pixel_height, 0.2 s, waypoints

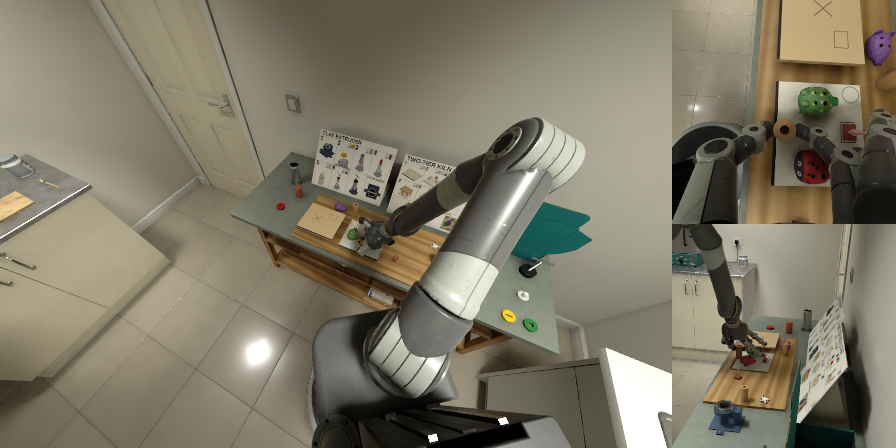R 106 824 523, -46 86 24, 44 -1 90, 24, tips 0 -25 176, 30 114 166, 0 23 178, -30 108 170. Base. Camera 907, 0 80 61, 100 0 0

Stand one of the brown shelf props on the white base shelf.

R360243079500500500509t500495500i500500500m500505500r500498501 B500500500
